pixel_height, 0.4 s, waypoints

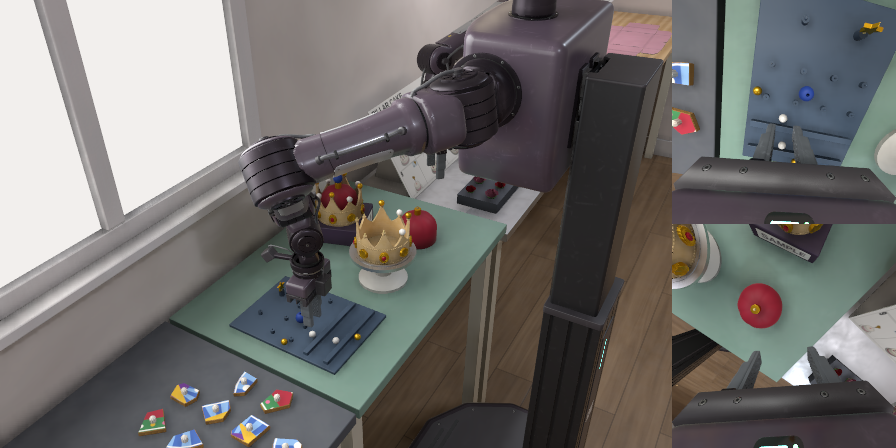R 218 784 1480, 0 100 0, -19 0 98, 66. L -97 900 1048, 0 100 0, 45 0 89, 24. Base. Camera 966, -3 54 84, 100 5 0

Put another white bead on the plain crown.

R435167181500500500500 L312331021500500501500 B500500500
